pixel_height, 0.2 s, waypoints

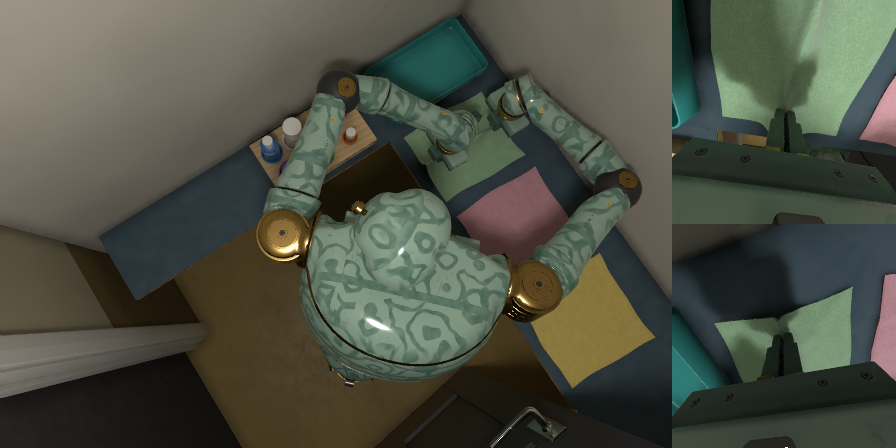R 426 1425 488, 0 100 1, 50 1 -86, 3. L 277 1424 403, 0 100 1, 51 1 -86, 3. Base. Camera 1472, 1 99 16, 100 -1 0

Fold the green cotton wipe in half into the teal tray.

R497120070499499500499 L441153072500500500497 B500500500
